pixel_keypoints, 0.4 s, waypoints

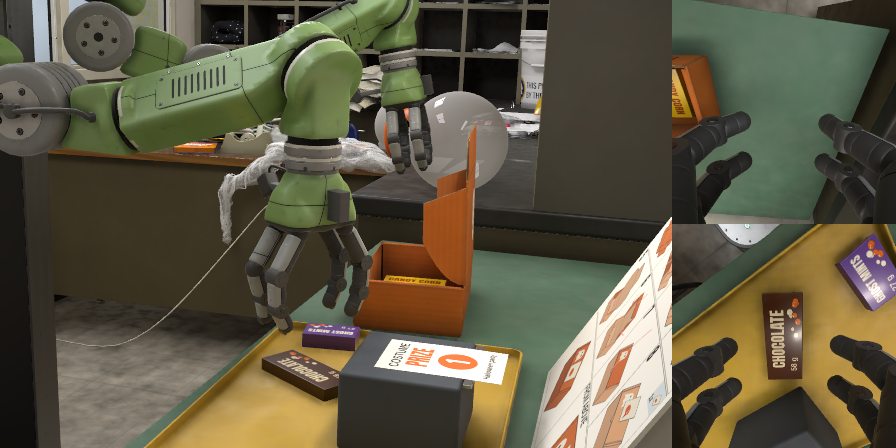R -29 90 898, -3 98 21, 76 -12 64, 72, tips 19 -44 147, 18 44 147, -18 45 147, -18 -45 147. L 129 -105 1383, 17 97 17, 22 -20 95, 53, tips 18 34 147, 18 -34 147, -18 -35 146, -18 35 146. Base. Camera 369, 3 -98 -22

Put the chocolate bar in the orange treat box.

R474524511442695516498672507t500506500i500492500m500492500r500508500 L565296500579400502573409498t500500500i500500500m500500500r500500500 B500500500
